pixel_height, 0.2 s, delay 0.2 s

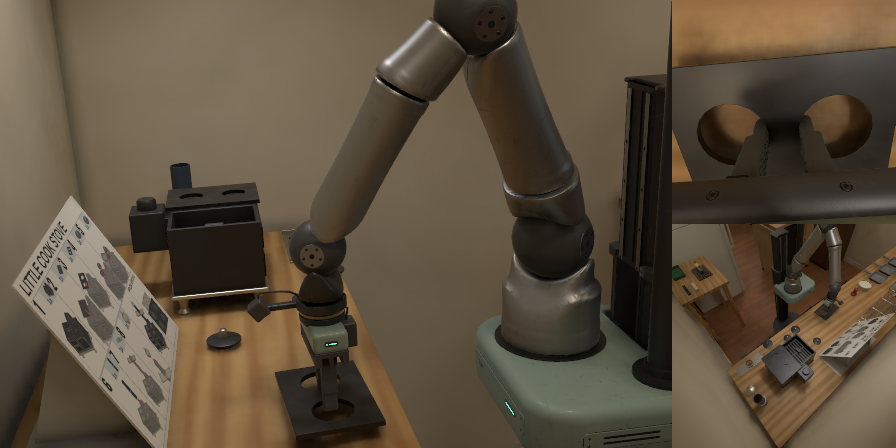R -42 579 1037, 0 100 0, -22 0 98, 26. Base. Camera 606, -2 30 95, 100 5 0

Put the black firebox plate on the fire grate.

R292339098500480501474 B500500500
